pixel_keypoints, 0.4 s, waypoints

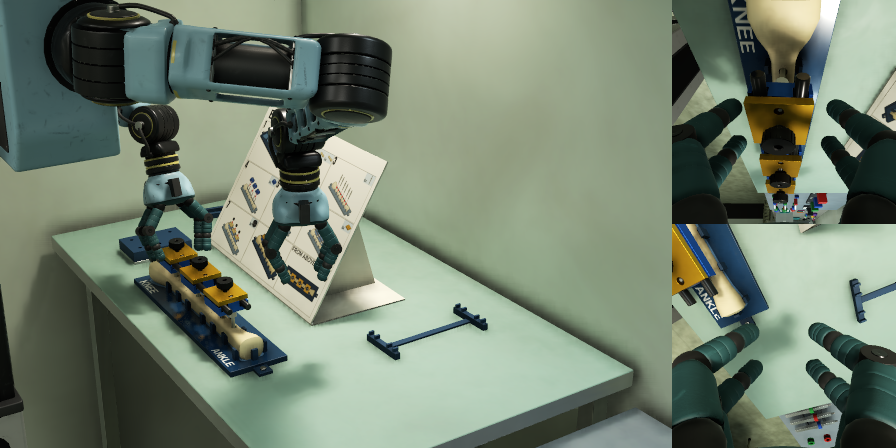R -52 69 1554, 1 94 34, 99 -7 15, 40, tips 18 -28 131, 19 28 131, -19 28 131, -19 -28 131. L -274 43 1774, 19 98 8, 85 -20 49, 69, tips 18 43 131, 19 -43 131, -19 -43 131, -19 43 131. Base. Camera 795, 0 -93 -37

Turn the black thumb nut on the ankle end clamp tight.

R418445518407563506440547526i500500500m500500500r500500500 L330444502368535503319553502t500500500i500499500m500500500r500500500 B500500500
